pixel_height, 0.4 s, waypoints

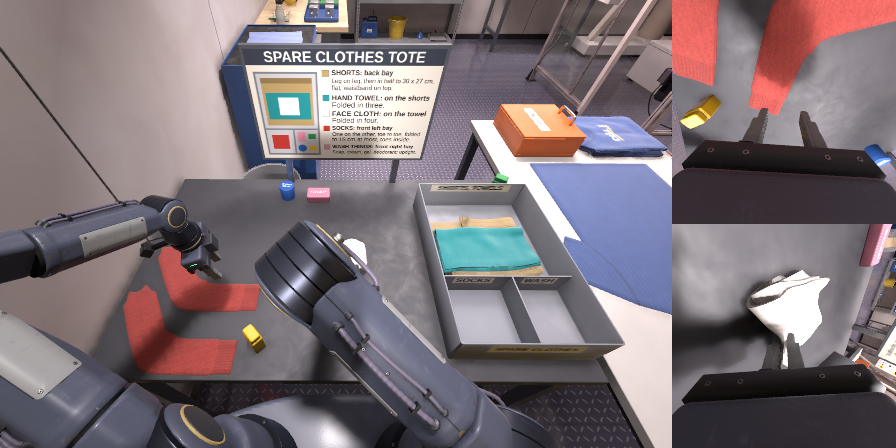R 31 735 476, 18 76 63, 0 -64 77, 8. L -311 653 424, 15 98 9, -26 -4 96, 45. Base. Head 0 49. Camera 783, 0 75 66, 100 0 0

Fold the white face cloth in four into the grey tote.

R345276043503500501497 L215266131 B500500500 E500499
